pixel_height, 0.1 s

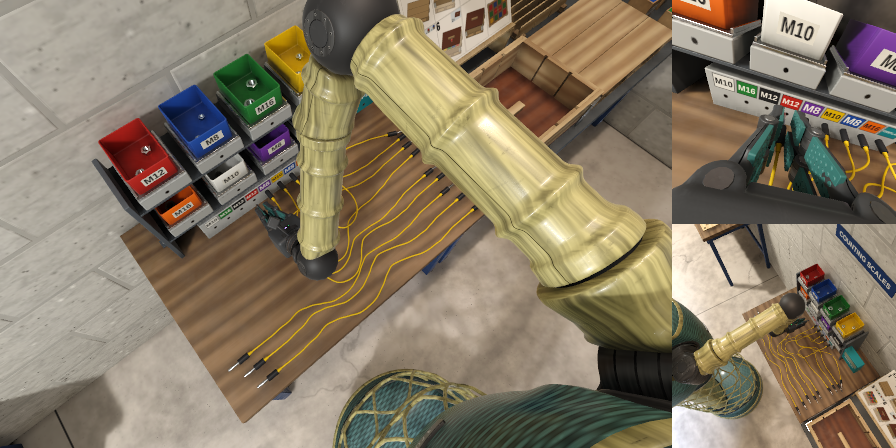R -188 891 419, -59 45 67, 75 1 66, 12. Camera 984, -2 92 40, 100 2 0

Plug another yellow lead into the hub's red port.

R268212089500502500488
